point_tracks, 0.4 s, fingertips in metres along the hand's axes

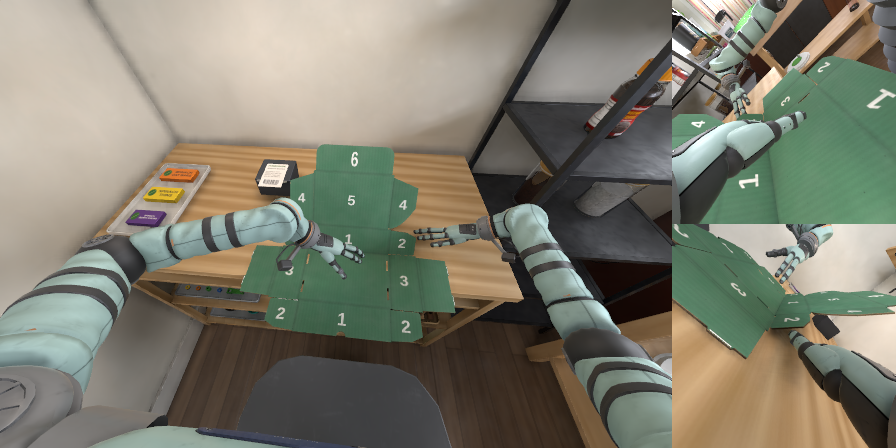R 315 68 671, -19 55 82, -94 -34 1, 23, tips 46 87 62, 22 117 86, 4 129 86. L -8 101 587, 3 61 79, -100 8 -2, 36, tips 64 -64 78, 20 -108 94, 3 -118 95. Base. Head 6 46. Camera 1371, -1 -61 -79
0: (467.0, 223.8, 0.573)
1: (447.1, 248.1, 0.670)
2: (433.5, 243.2, 0.671)
3 thumb: (0.046, 0.087, 0.062)
4 index: (0.022, 0.117, 0.086)
5 middle: (0.004, 0.129, 0.086)
10: (329.7, 235.8, 0.491)
11: (321.4, 262.4, 0.586)
12: (342.8, 260.6, 0.587)
13 thumb: (0.064, -0.064, 0.078)
14 index: (0.020, -0.108, 0.094)
15 middle: (0.003, -0.118, 0.095)
base: (0.000, 0.000, 0.000)
head: (0.100, 0.801)

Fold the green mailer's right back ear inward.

0: (467.0, 223.8, 0.573)
1: (447.2, 248.1, 0.670)
2: (433.4, 243.2, 0.671)
3 thumb: (0.047, 0.087, 0.062)
4 index: (0.022, 0.120, 0.081)
10: (329.7, 235.8, 0.491)
11: (312.9, 263.1, 0.586)
12: (351.2, 259.9, 0.588)
13 thumb: (0.017, 0.007, 0.104)
14 index: (0.018, -0.090, 0.104)
15 middle: (0.003, -0.090, 0.105)
head: (0.102, 0.800)
